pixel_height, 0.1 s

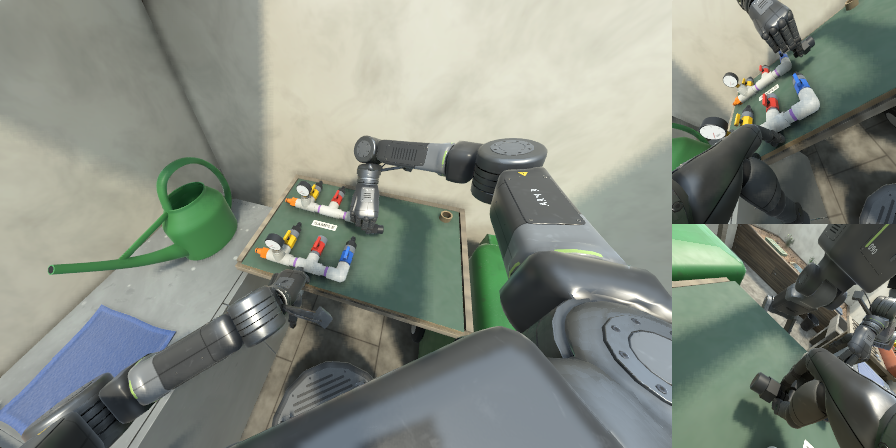R 96 523 427, 1 100 0, -13 0 -99, 3, tips 15 32 124, 16 56 126, 7 45 63, -10 42 56, -22 42 51. L -93 559 221, 1 100 0, -15 0 -99, 96, tips 15 12 123, 23 -105 125, 6 -107 126, -10 -40 66, -21 -39 60. Base. Head -20 49. Camera 599, 0 76 65, 100 0 0

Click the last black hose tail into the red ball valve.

R361225079500531500497t503518494i503482493m500500500r500500500l500500500 L297295039500500500500t500500500i500498500m500500500r500500500l500500500 B500500500
